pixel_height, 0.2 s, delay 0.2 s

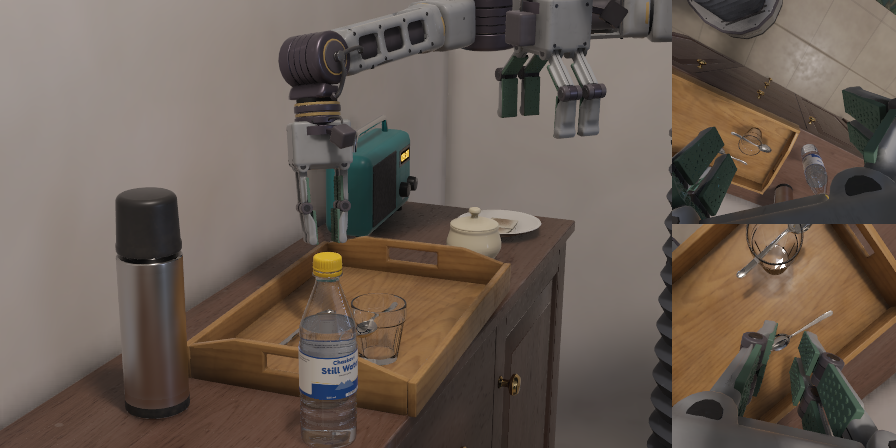R -18 451 1459, 5 97 -24, -98 1 -19, 26. L 237 263 1250, 0 100 0, 36 0 -93, 112. Camera 597, 0 29 96, 100 0 0

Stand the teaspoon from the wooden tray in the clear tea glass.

R304263108495536501501 L545125334
